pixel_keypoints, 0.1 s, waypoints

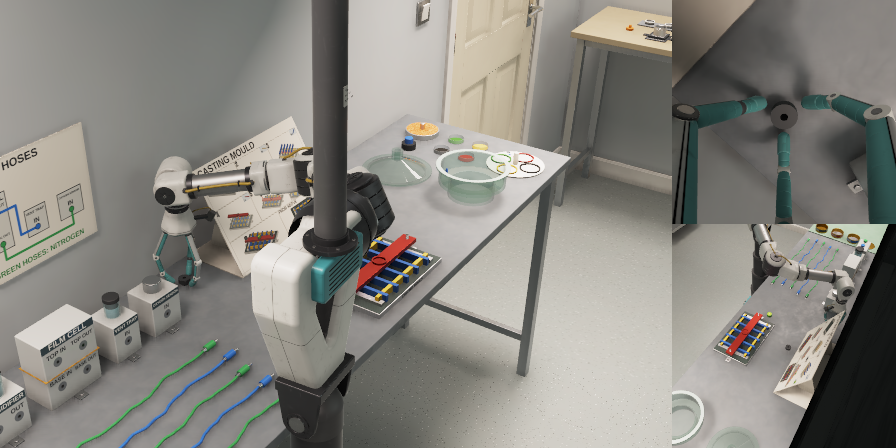R -386 137 2296, 0 86 51, -23 49 -84, 45, tips 0 -29 200, 25 14 200, -25 14 200. Base. Camera 1298, 0 -86 -51

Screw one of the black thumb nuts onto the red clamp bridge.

R344519500351574494347584506t500516499i484491499m515492499 B500501500
